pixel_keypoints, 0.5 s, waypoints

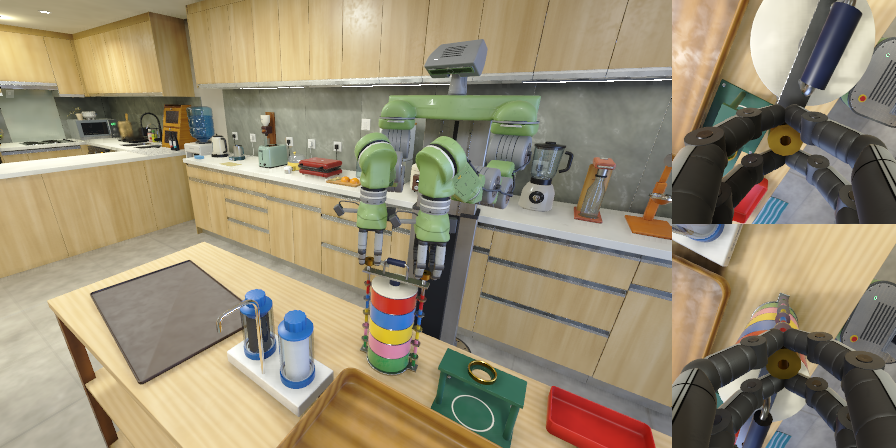R 83 85 763, -1 93 37, 14 -36 92, 0, tips 19 -6 146, 18 7 146, -18 6 146, -18 -7 146. L 202 110 702, -1 93 37, 14 -36 92, 0, tips 19 7 146, 18 -6 146, -18 -5 145, -18 8 146. Base. Camera 642, 1 -93 -37

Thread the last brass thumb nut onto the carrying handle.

R535488505530558507535553502t500504498i500493497m500493497r500506497 L593505505589574502585580508t500495498i500508496m500507497r500493497 B500500500
